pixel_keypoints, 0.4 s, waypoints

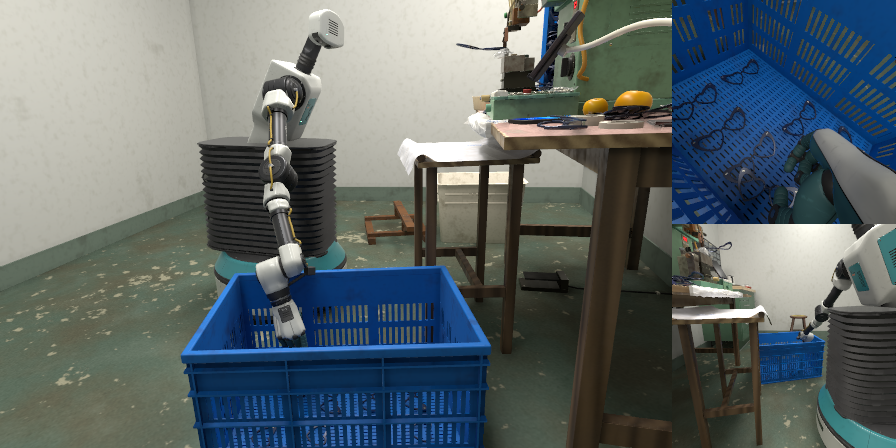R -88 332 1194, 24 76 60, 26 54 -80, 9, tips 17 30 107, 18 64 108, 6 43 73, -10 41 65, -22 40 59. Camera 821, -5 -96 -28

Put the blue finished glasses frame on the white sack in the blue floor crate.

R453634490464667495467683488t499490500i499509500m500500500r500499501l500499501
